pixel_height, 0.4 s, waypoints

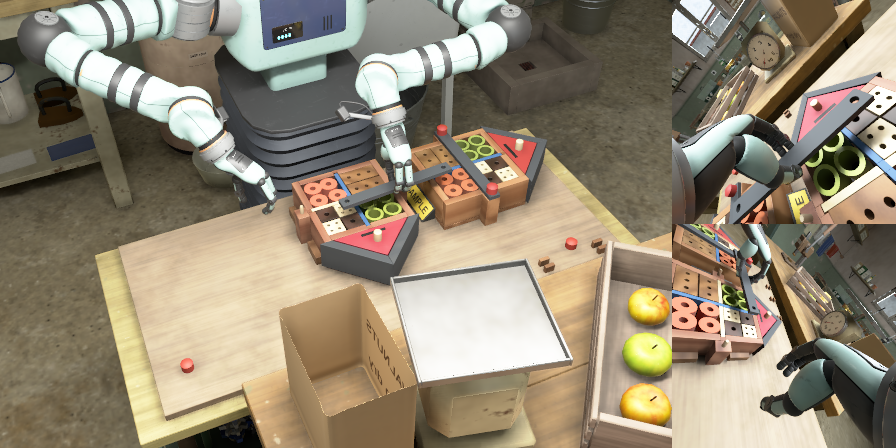R -185 929 1031, 0 100 0, 88 0 -47, 40, tips 13 13 105, 20 65 106, 5 65 106. L 76 968 1118, 0 100 -1, -44 0 90, 20, tips 13 -23 104, 21 -55 105, 6 -55 105. Base. Camera 1107, -3 69 72, 100 4 0

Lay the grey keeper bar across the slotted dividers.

R254201178500500500499t501499500i500500500m500500500 L353181133501507501485t501490498i499505498m500505498 B500500500
